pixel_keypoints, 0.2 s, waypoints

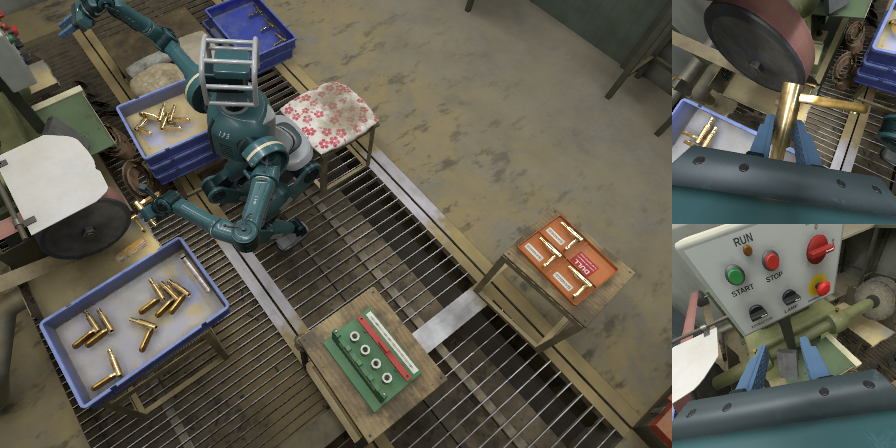R -1013 -719 1693, -86 44 25, -30 -84 45, 44. L -705 -39 1695, -69 18 70, 56 -49 67, 27. Base. Camera 2259, 2 -48 -88

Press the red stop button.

R265191504244228509244211509 L324473499313480494308484504
